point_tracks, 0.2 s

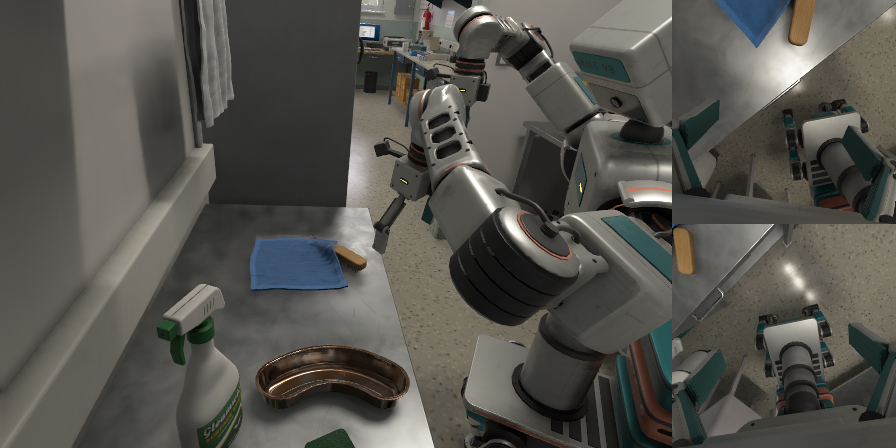R 284 -178 989, -6 88 48, 43 -41 80, 144. L 138 23 829, -11 78 62, 72 -36 59, 144. Camera 1474, 6 -88 -48
0: (462.1, 99.2, 0.932)
1: (444.7, 159.2, 0.923)
2: (458.3, 141.3, 1.055)
10: (416.6, 185.3, 0.754)
11: (426.7, 220.1, 0.877)
12: (376.1, 250.8, 0.781)

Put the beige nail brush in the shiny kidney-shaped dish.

0: (462.1, 99.2, 0.932)
1: (444.8, 159.2, 0.923)
2: (458.3, 141.3, 1.055)
10: (402.0, 184.0, 0.787)
11: (411.2, 222.1, 0.898)
12: (368.9, 245.8, 0.815)
